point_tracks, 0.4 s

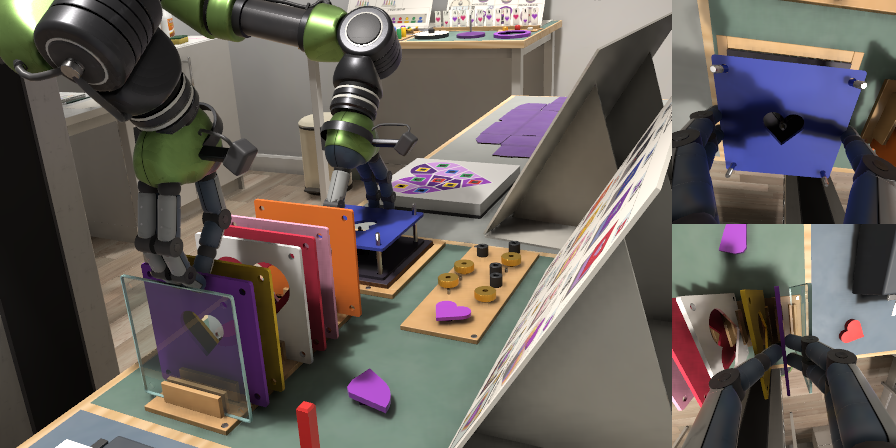R -132 43 693, 5 95 30, -50 29 -82, 2, tips 0 -10 146, 12 9 147, -12 9 147. L 30 0 994, 9 92 37, -48 37 -80, 125, tips 0 71 146, 12 -71 146, -12 -71 146. Base. Camera 414, -8 -93 -36
0: (177.4, 141.3, 0.656)
1: (199.7, 265.3, 0.701)
2: (184.4, 273.2, 0.684)
3: (0.000, -0.010, 0.146)
4: (0.012, 0.009, 0.147)
5: (-0.012, 0.009, 0.147)
10: (350.5, 135.8, 0.949)
11: (331.6, 244.7, 0.936)
12: (381.2, 204.4, 1.052)
13: (0.000, 0.071, 0.146)
14: (0.012, -0.071, 0.146)
15: (-0.012, -0.071, 0.146)
base: (0.000, 0.000, 0.000)

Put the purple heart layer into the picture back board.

0: (177.6, 141.3, 0.656)
1: (199.3, 265.6, 0.701)
2: (185.1, 272.9, 0.684)
3: (0.000, 0.013, 0.133)
4: (0.012, -0.008, 0.138)
5: (-0.012, -0.008, 0.138)
10: (351.7, 157.9, 0.960)
11: (335.7, 263.5, 0.953)
12: (379.7, 225.6, 1.057)
13: (0.000, 0.037, 0.151)
14: (0.012, -0.043, 0.152)
15: (-0.012, -0.040, 0.151)
